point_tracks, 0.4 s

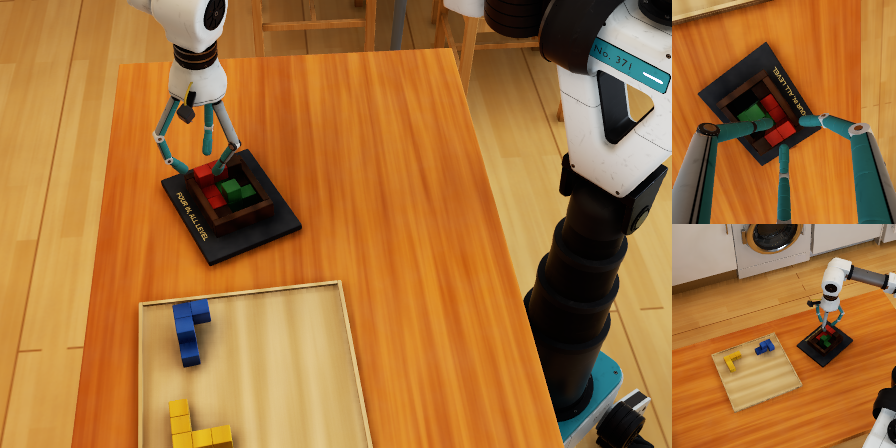R -207 -97 1366, -6 66 75, -82 -47 34, 42, tips 0 -25 199, 27 16 199, -23 13 199. Base. Camera 1050, 0 -66 -75
0: (198.3, 101.9, 1.276)
1: (217.9, 169.4, 1.355)
2: (187.4, 151.8, 1.377)
3: (0.000, -0.025, 0.199)
4: (0.027, 0.016, 0.199)
5: (-0.023, 0.013, 0.199)
base: (0.000, 0.000, 0.000)

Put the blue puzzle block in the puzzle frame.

0: (224.1, 111.4, 1.240)
1: (210.5, 186.6, 1.302)
2: (186.4, 159.3, 1.324)
